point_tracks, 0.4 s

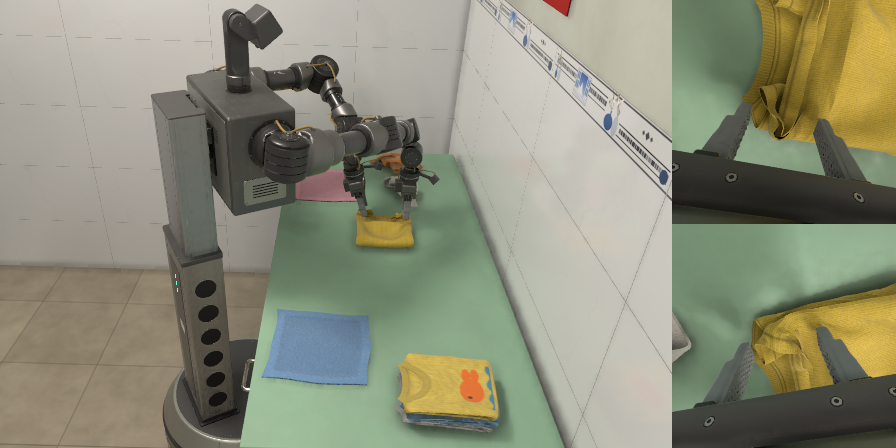R 238 -44 1993, -4 88 48, -6 47 -88, 66. L 96 -56 1996, 25 86 45, -6 47 -88, 66. Base. Camera 1838, 3 -85 -53
0: (408.1, 178.0, 1.936)
1: (404.0, 204.5, 2.031)
2: (405.1, 215.9, 1.956)
10: (354.5, 175.3, 1.943)
11: (362.7, 212.4, 1.959)
12: (363.1, 201.2, 2.034)
base: (0.000, 0.000, 0.000)

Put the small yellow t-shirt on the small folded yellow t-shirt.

0: (407.8, 182.4, 1.941)
1: (403.8, 209.4, 2.034)
2: (405.0, 220.3, 1.957)
10: (354.2, 179.8, 1.948)
11: (362.5, 216.8, 1.960)
12: (362.9, 206.0, 2.037)
